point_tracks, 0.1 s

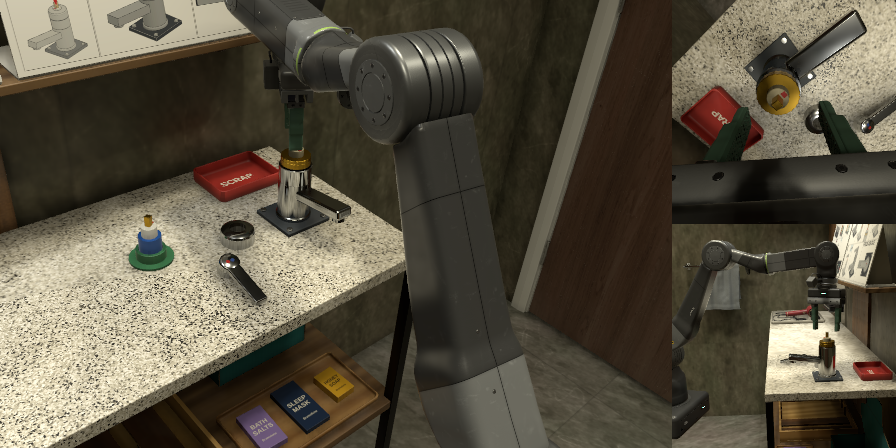R -67 -146 1070, -4 82 57, 14 57 -81, 64. Base. Camera 1471, 8 -82 -56
0: (293.0, 57.0, 1.002)
1: (290.0, 118.5, 1.104)
2: (295.0, 143.0, 1.036)
base: (0.000, 0.000, 0.000)

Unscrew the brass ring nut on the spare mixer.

0: (299.4, 66.0, 1.017)
1: (298.0, 126.1, 1.119)
2: (293.0, 150.3, 1.049)
